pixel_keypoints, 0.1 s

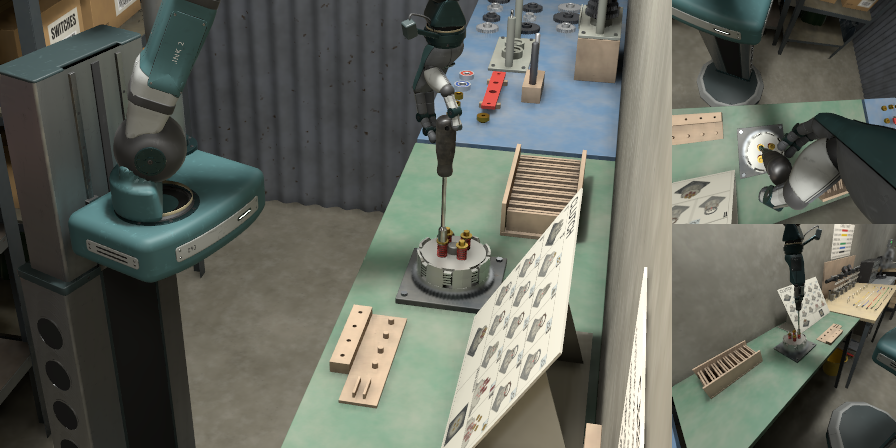R 176 -154 1728, 30 95 -6, -35 17 92, 54, tips 15 12 124, 23 81 126, 6 81 125. Base. Camera 1041, -2 -86 -50

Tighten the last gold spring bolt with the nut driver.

R570261488625344504590371496t500499500i500500500m500500500 B500500500
